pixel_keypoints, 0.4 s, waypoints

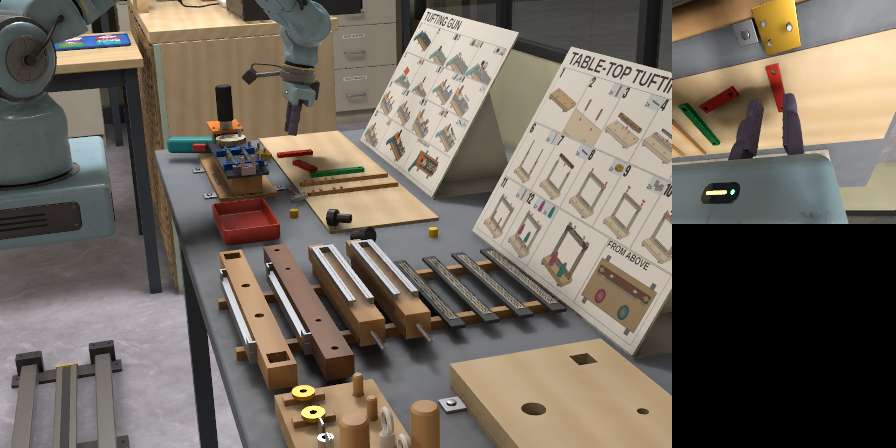R -91 -193 1776, -17 95 27, -25 -31 92, 24. Base. Camera 1218, -4 -94 -33

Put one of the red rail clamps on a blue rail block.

R467290507460383507455376507 B500500500
